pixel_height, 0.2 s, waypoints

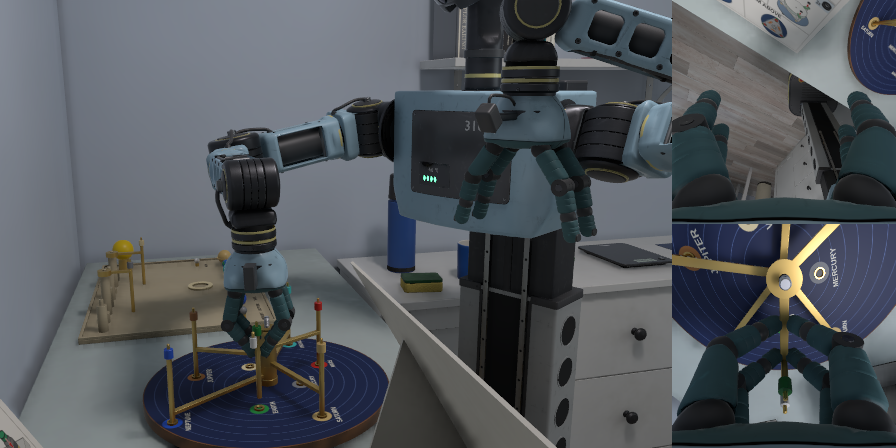R -105 344 836, 3 100 0, 100 -3 -4, 1, tips 19 -8 130, 19 9 130, -19 9 130, -19 -9 130. L 205 142 697, 0 100 0, -70 0 71, 112, tips 19 66 131, 19 -66 131, -19 -66 131, -19 66 131. Base. Camera 448, 0 21 98, 100 0 0

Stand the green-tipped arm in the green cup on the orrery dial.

R259350092500500500499t500525484i500460466m500461467r500539468 L521217307500500500500 B500500500
